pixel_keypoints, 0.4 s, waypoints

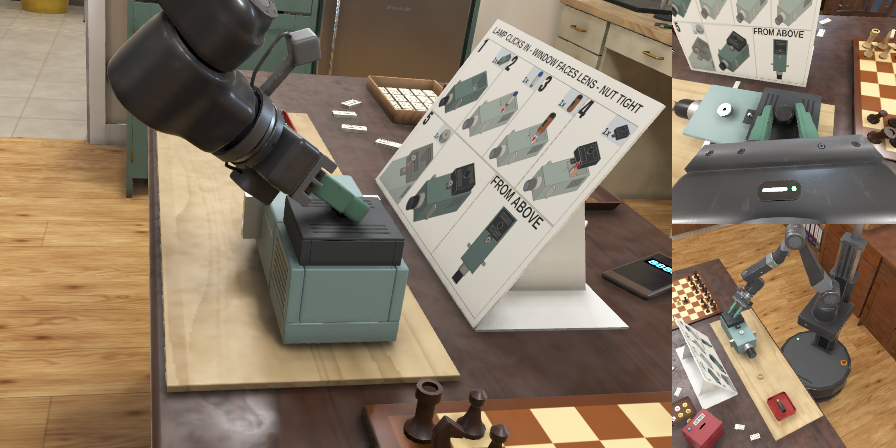R 8 -24 762, 63 44 64, 48 42 -77, 33. Base. Camera 443, 12 -90 -42

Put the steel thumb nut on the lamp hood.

R426317484493402492525434485 B500500500
